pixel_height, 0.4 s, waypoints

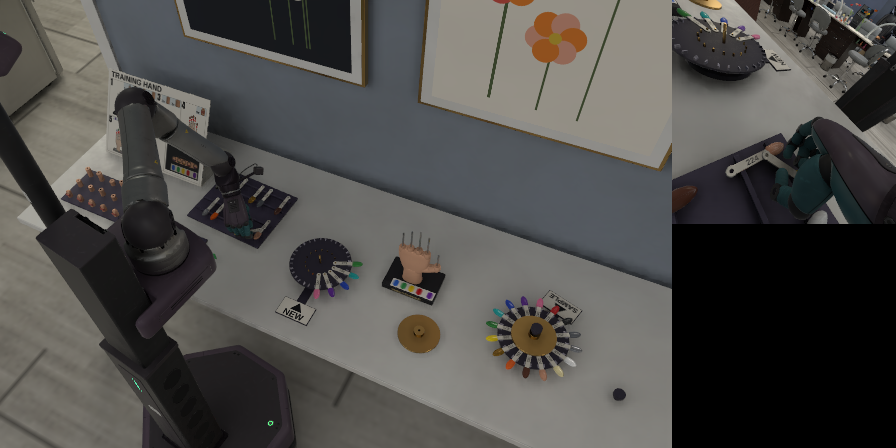R -329 1483 1183, 20 98 1, 10 -1 -100, 6, tips 18 32 107, 18 62 108, 7 43 74, -10 40 66, -21 39 60. Base. Camera 1501, -3 78 63, 100 4 0

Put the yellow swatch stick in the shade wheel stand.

R250232014500500500499t500502500i500497500m500501500r500500499l501499499
